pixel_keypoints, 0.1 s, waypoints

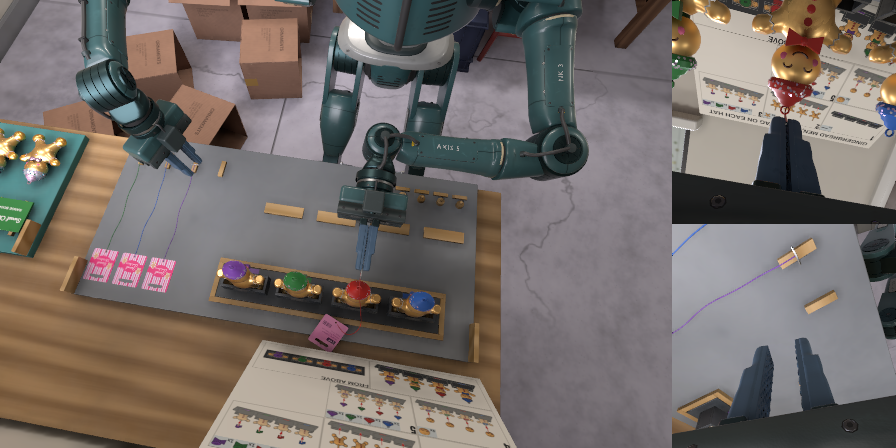R -290 -119 721, 24 41 88, 44 -85 28, 20. L 45 64 592, -17 97 -18, 99 16 -5, 1. Base. Camera 746, 1 -35 -94

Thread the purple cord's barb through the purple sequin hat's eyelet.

R317342544351410539359386541 L537452501531558502522556501 B500500500
